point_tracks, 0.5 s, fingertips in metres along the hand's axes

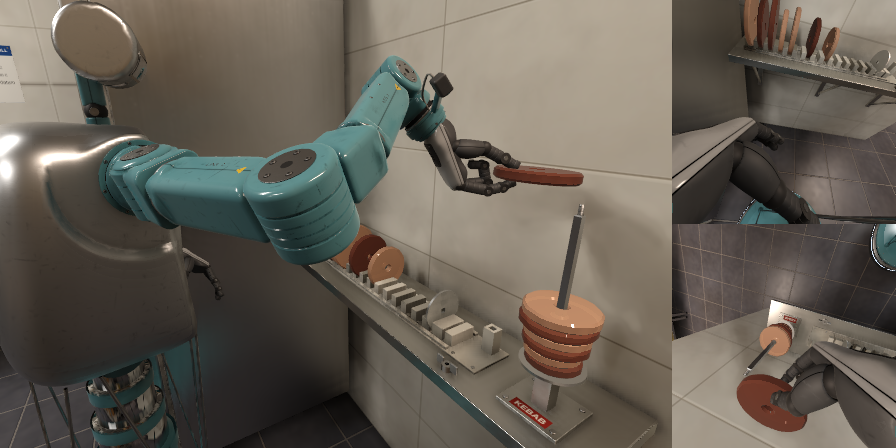R 269 -85 542, 100 7 3, -7 96 28, 0, tips 16 41 124, 15 67 125, 6 45 63. L -362 184 938, 33 82 -46, -60 -20 -78, 96, tips 15 12 123, 21 -106 124, 4 -106 125. Base. Camera 509, -2 -95 -31
0: (432.0, 162.6, 0.539)
1: (510.2, 161.5, 0.539)
2: (507.5, 174.6, 0.545)
3 thumb: (0.016, 0.041, 0.124)
4 index: (0.015, 0.067, 0.125)
5 middle: (0.006, 0.045, 0.063)
10: (193.3, 253.2, 0.994)
11: (179.3, 290.9, 0.893)
12: (218.4, 292.7, 0.983)
13 thumb: (0.015, 0.012, 0.123)
14 index: (0.021, -0.106, 0.124)
15 middle: (0.004, -0.106, 0.125)
base: (0.000, 0.000, 0.000)

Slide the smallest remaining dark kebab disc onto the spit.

0: (471.0, 174.0, 0.482)
1: (558.6, 172.0, 0.482)
2: (555.0, 186.7, 0.488)
3 thumb: (0.021, 0.070, 0.109)
4 index: (0.021, 0.036, 0.112)
10: (193.3, 253.2, 0.994)
11: (179.3, 290.8, 0.893)
12: (218.4, 292.7, 0.983)
